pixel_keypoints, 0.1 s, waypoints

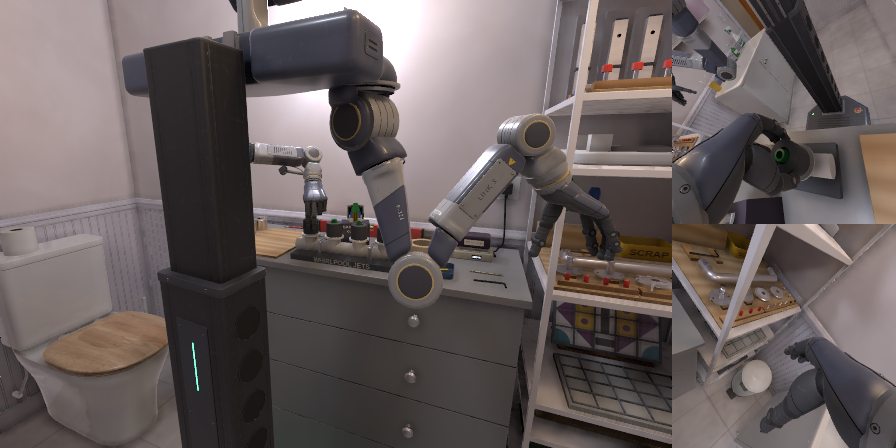R 425 50 632, 0 97 24, 100 0 2, 96, tips 15 -12 123, 21 106 124, 4 106 125, -13 107 122, -28 104 102. L -85 -6 1152, 1 97 23, -13 -23 96, 45, tips 15 -16 124, 24 -75 126, 6 -76 126, -10 -42 56, -22 -42 51. Base. Camera 388, -1 -97 -24

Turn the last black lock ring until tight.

R738443501 L473443501473493496475498507t500499500i500500500m500500500r500500500l501500501 B500500500
